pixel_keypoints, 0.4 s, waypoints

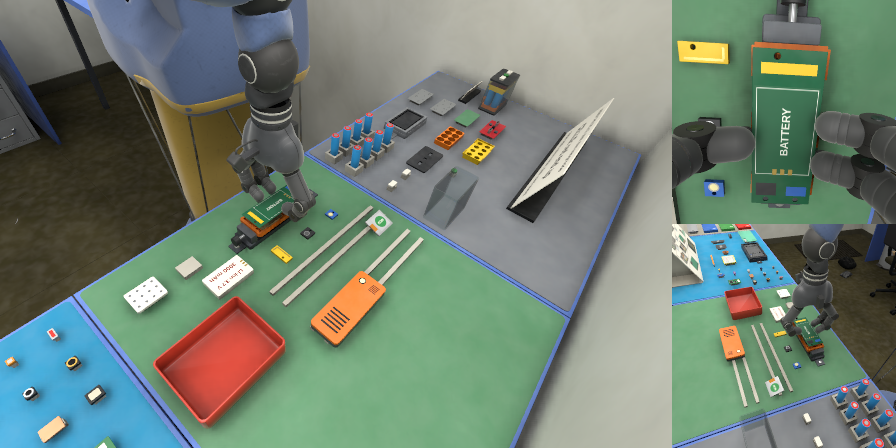R -110 -38 663, -9 65 75, -75 -54 38, 39, tips 0 -31 158, 15 30 160, -15 30 160. Camera 1325, 8 -66 -75

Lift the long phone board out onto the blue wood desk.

R474412462481499471463480464t500505498i500496498m500496498
